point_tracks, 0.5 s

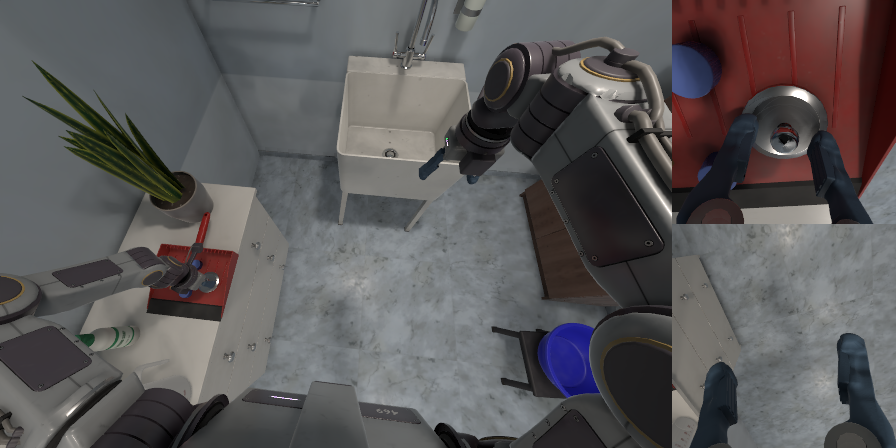R 204 -91 406, 0 36 93, 99 10 -4, 72. L -420 180 713, 0 36 93, 90 41 -16, 37. Base. Camera 1585, 0 -36 -93
0: (490.4, 120.6, 0.294)
1: (422.0, 170.6, 0.407)
2: (473.5, 175.2, 0.404)
10: (178.6, 274.0, 0.601)
11: (210.4, 283.7, 0.709)
12: (196.0, 275.7, 0.718)
base: (0.000, 0.000, 0.000)

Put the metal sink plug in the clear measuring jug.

0: (490.5, 120.6, 0.294)
1: (422.0, 170.6, 0.407)
2: (473.5, 175.1, 0.404)
10: (178.5, 274.0, 0.601)
11: (207.7, 282.2, 0.710)
12: (198.6, 277.2, 0.716)
